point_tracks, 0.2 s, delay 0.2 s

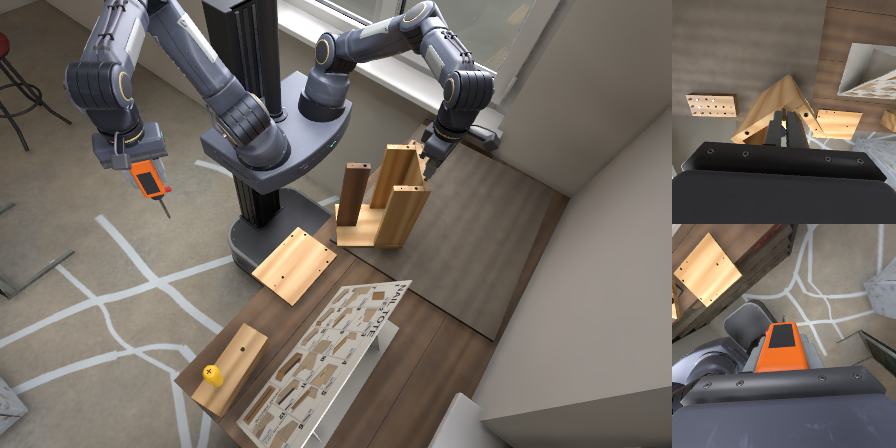R -383 -93 749, -9 53 84, -92 28 -28, 42. L 221 -125 860, -10 54 84, -59 65 -48, 6. Base. Camera 970, 9 -53 -84
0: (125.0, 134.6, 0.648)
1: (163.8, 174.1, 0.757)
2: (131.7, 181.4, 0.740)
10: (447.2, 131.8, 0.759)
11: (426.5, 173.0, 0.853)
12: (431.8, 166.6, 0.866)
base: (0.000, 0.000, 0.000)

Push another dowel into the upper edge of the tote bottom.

0: (124.8, 134.2, 0.647)
1: (161.2, 174.4, 0.755)
2: (134.1, 180.6, 0.741)
10: (446.3, 133.1, 0.762)
11: (426.5, 173.3, 0.858)
12: (430.5, 168.4, 0.868)
